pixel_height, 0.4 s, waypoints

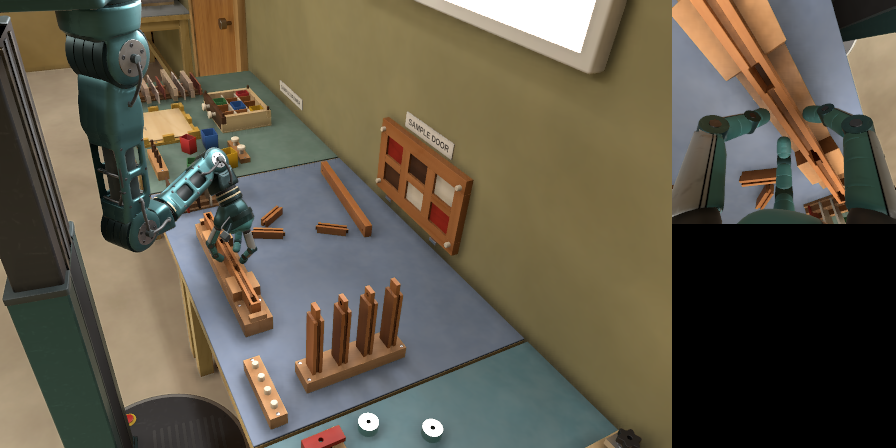R -222 866 1099, -6 100 0, -83 -5 56, 42, tips 0 -28 152, 29 17 152, -22 13 151. Base. Camera 939, 2 57 82, 100 -4 0

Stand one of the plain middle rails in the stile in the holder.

R236242114500500500524t500487501i506503501m486508501
